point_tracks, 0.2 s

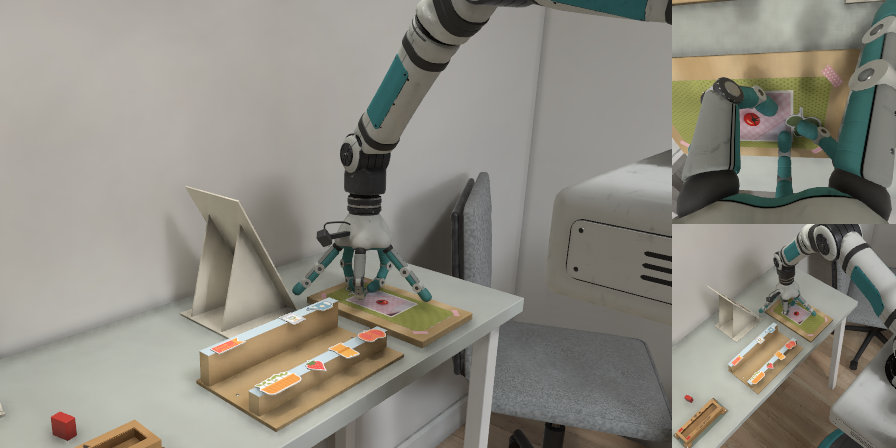R 48 126 1121, -1 98 19, 15 -18 97, 34, tips 0 -25 133, 111 -36 131, 14 20 133, -14 21 134, -113 -36 129. Base. Camera 451, 2 -96 -28
0: (362.9, 227.7, 1.098)
1: (359.7, 297.7, 1.095)
2: (363.1, 288.9, 1.147)
3: (0.000, -0.025, 0.133)
4: (0.111, -0.036, 0.131)
5: (0.014, 0.020, 0.133)
6: (-0.014, 0.021, 0.134)
7: (-0.113, -0.036, 0.129)
base: (0.000, 0.000, 0.000)

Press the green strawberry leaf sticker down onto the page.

0: (363.2, 224.5, 1.097)
1: (360.0, 294.9, 1.091)
2: (363.6, 285.8, 1.147)
4: (0.113, -0.037, 0.129)
5: (0.017, 0.024, 0.136)
6: (-0.014, 0.021, 0.133)
